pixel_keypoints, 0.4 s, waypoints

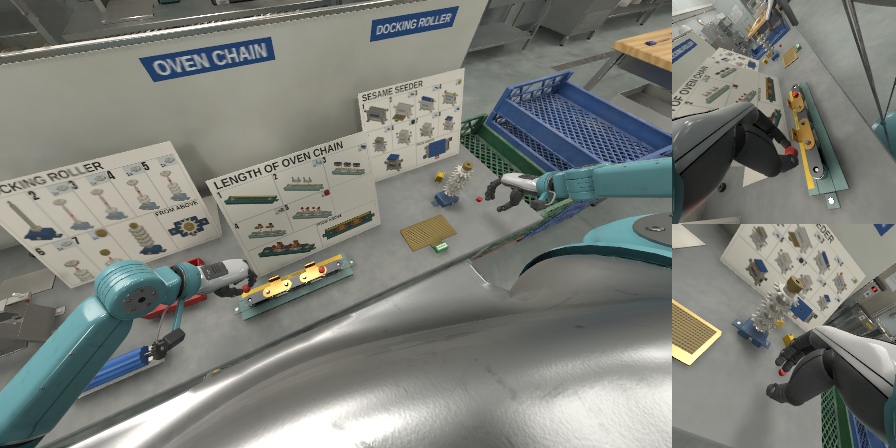R 493 -67 690, -1 53 85, -26 -82 51, 30, tips 15 24 125, 24 69 125, 7 70 126. L -216 150 529, 0 53 85, -75 56 -35, 5, tips 15 -33 124, 15 -61 125, 7 -45 62. Base. Camera 641, 0 -53 -85

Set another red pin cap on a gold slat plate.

R679403593658455577651435582t500500500i500500500m500500500 L430553572440583563446579554t502491497i501509497m500500500 B500500500
